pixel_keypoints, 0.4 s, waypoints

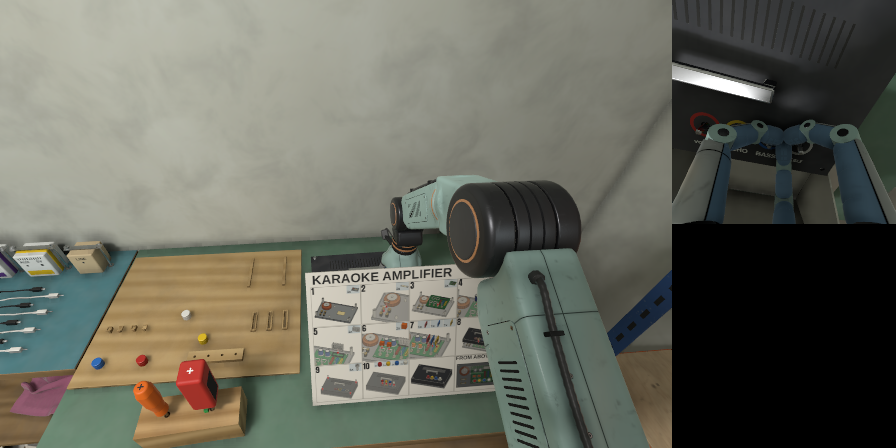R 160 167 862, 1 76 65, 99 10 -13, 2, tips 0 -9 132, 7 4 132, -9 5 133. Base. Camera 762, 0 -75 -66

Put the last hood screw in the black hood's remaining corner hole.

R565543493557589493562590495t500502498i496498497m504498497
